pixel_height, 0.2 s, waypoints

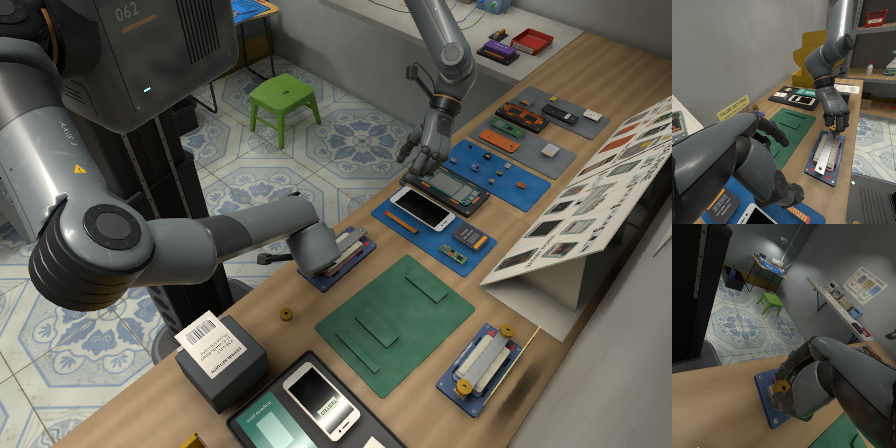R -36 764 563, -1 100 3, 6 -3 100, 17, tips 17 31 123, 25 64 125, 6 65 125, -14 43 56. L 160 632 719, -46 88 -4, -8 0 100, 38, tips 17 -9 124, 27 -83 125, 6 -44 75, -13 -40 67. Base. Camera 819, 1 75 66, 100 -2 0

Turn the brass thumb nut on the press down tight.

R313263055500524499485t504530487i499484494m500484493r500500500 L405168187500500500500t500500500i500500500m500500500r500500500 B500500500
